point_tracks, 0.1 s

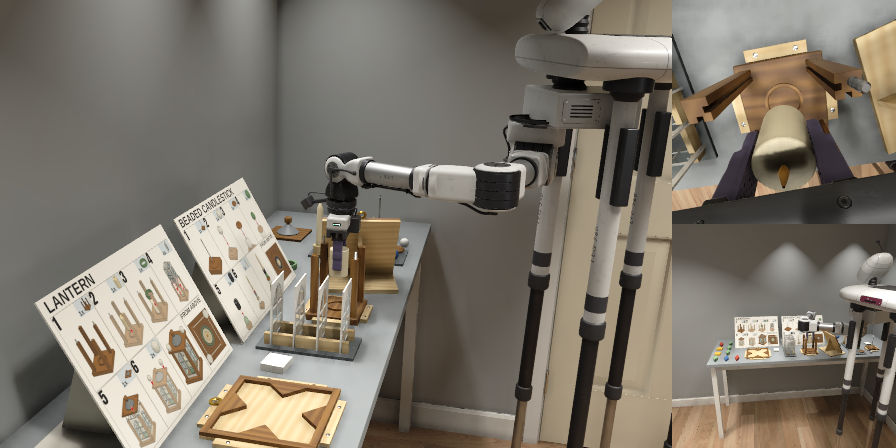R 7 88 1630, -4 96 28, 16 -27 95, 43. Base. Camera 672, 3 -96 -28
0: (340.1, 211.1, 1.596)
1: (335.8, 265.1, 1.600)
2: (340.1, 256.4, 1.660)
base: (0.000, 0.000, 0.000)

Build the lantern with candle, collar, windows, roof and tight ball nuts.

0: (339.7, 229.2, 1.608)
1: (335.7, 281.9, 1.617)
2: (339.3, 274.1, 1.667)
